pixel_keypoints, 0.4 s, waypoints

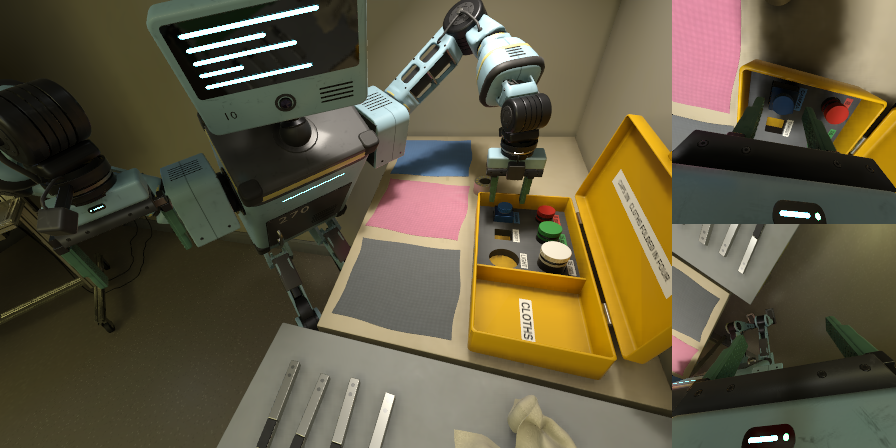R -280 50 466, 17 76 63, -85 43 -30, 110. L 417 -66 777, 17 76 63, 93 9 -35, 54. Base. Camera 1397, -16 -76 -63

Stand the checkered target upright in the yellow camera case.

R256449501 L679367525687436523654433523
